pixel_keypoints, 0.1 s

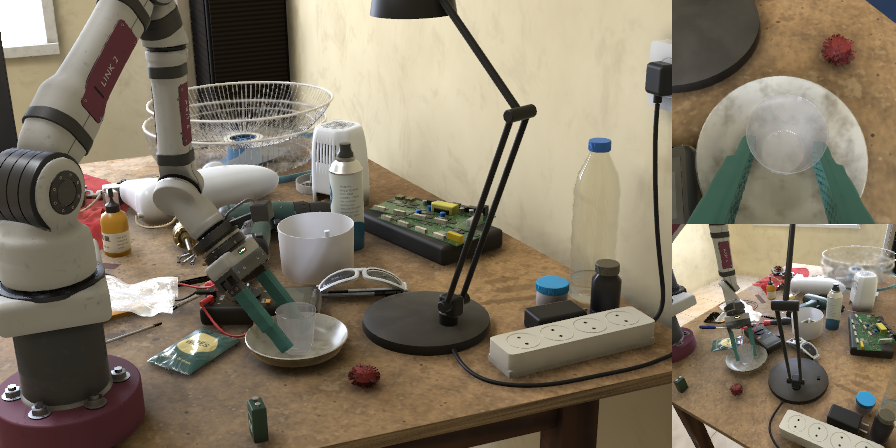R -59 146 1235, 62 78 1, -40 33 -86, 47. Camera 584, -4 -94 -34

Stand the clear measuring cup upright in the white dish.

R400557500469642506441682494
